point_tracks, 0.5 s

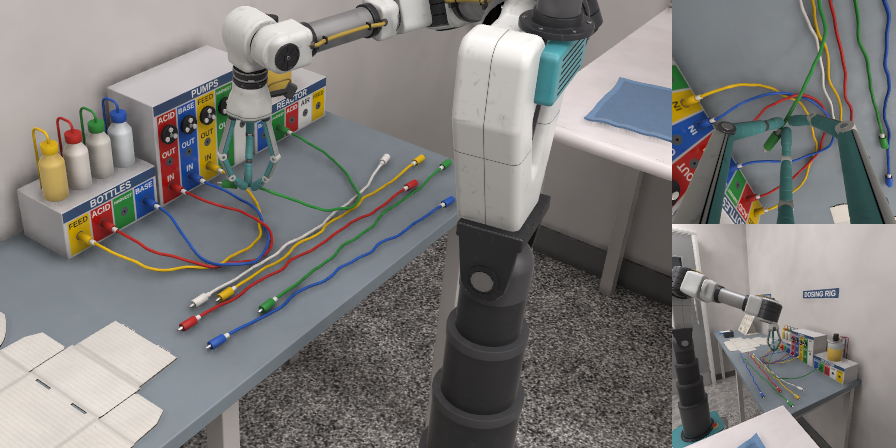R -161 -77 1748, -7 81 58, 3 58 -81, 6, tips 0 -7 200, 11 7 199, -6 7 199. Base. Camera 1795, 3 -83 -55
0: (248.2, 123.5, 1.679)
1: (247.2, 177.0, 1.759)
2: (246.6, 184.9, 1.737)
3: (0.000, -0.007, 0.200)
4: (0.011, 0.007, 0.199)
5: (-0.006, 0.007, 0.199)
base: (0.000, 0.000, 0.000)

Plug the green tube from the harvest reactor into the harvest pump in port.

0: (260.2, 110.0, 1.779)
1: (259.1, 161.6, 1.857)
2: (254.5, 166.5, 1.842)
3: (0.000, 0.001, 0.198)
4: (0.005, 0.003, 0.197)
5: (-0.003, 0.002, 0.197)
